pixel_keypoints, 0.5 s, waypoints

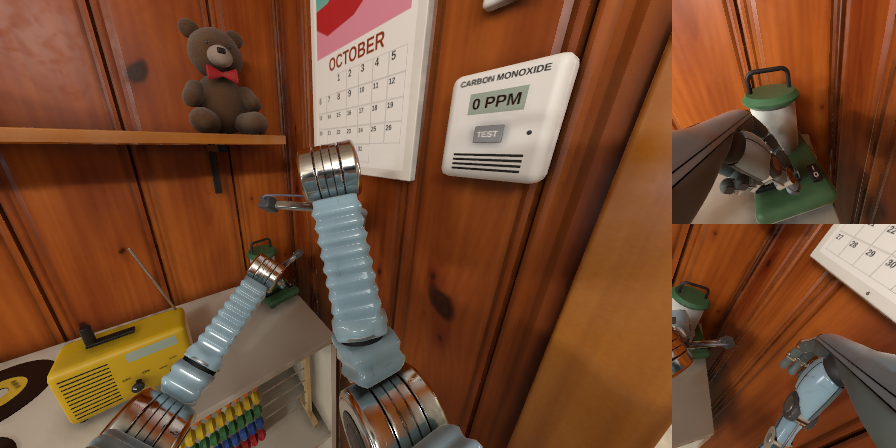R 2 60 484, 0 95 32, 16 -32 93, 108, tips 16 23 126, 25 155 127, 7 155 127, -11 156 122, -28 156 103. L -189 192 736, 39 69 61, 69 22 -69, 4, tips 17 -69 129, 16 -109 127, 6 -71 79, -9 -63 71, -21 -60 62. Camera 491, 0 -95 -32

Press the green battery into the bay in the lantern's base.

R500458500 L421562510443596513441592504t499499500i500500500m500501501r499500500l501500500
